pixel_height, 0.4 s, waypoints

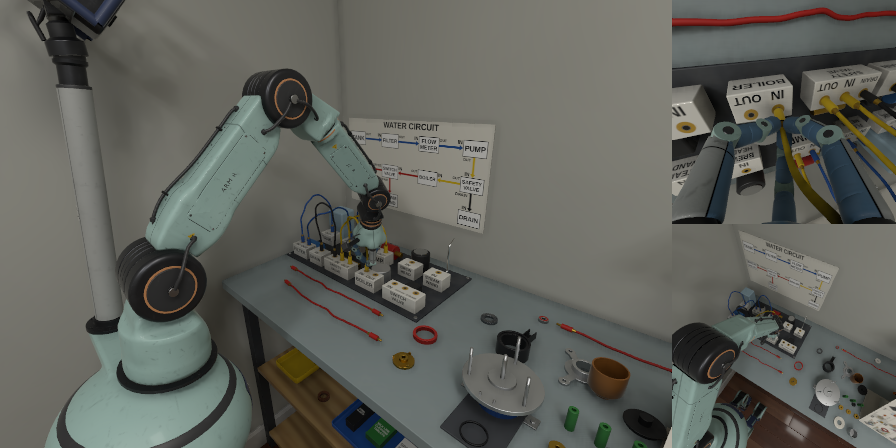R 68 502 942, -5 94 35, -17 -35 92, 2, tips 0 -13 145, 7 4 146, -5 4 146. Base. Camera 590, -2 38 93, 100 5 0

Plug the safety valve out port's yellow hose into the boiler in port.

R366264069500500500509t500515492i475486482m522487482
